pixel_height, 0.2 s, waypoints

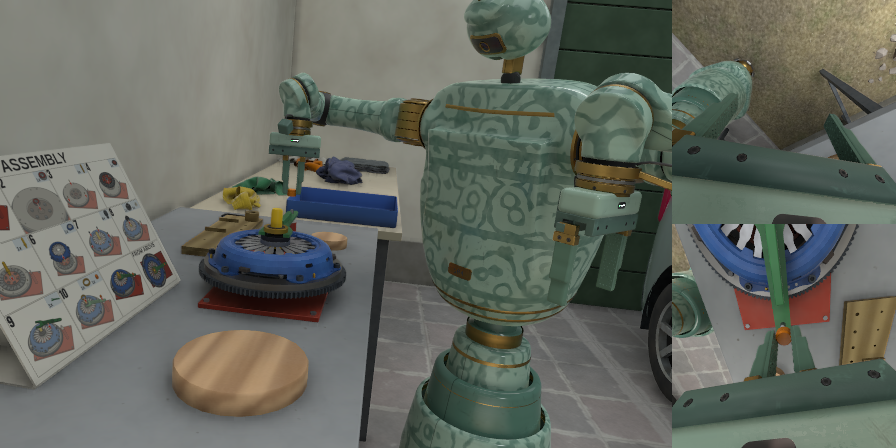R -81 204 1182, 0 99 -10, -100 0 -1, 18. L 323 197 621, 0 100 -1, -78 -1 -62, 110. Base. Camera 386, 2 23 97, 100 -9 0

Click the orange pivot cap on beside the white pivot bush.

R291192172500500500482 L583285190 B500500500
